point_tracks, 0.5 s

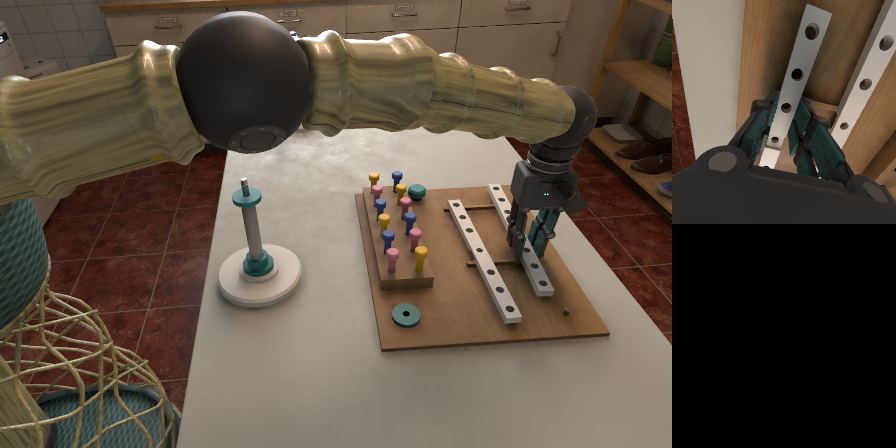R 328 29 815, 3 79 61, -100 3 1, 24. Base. Camera 573, -2 -79 -62
0: (542.1, 181.4, 0.741)
1: (537.9, 239.7, 0.815)
2: (512.6, 240.4, 0.815)
base: (0.000, 0.000, 0.000)

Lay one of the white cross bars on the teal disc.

0: (549.5, 142.8, 0.698)
1: (537.2, 208.2, 0.772)
2: (524.9, 208.6, 0.772)
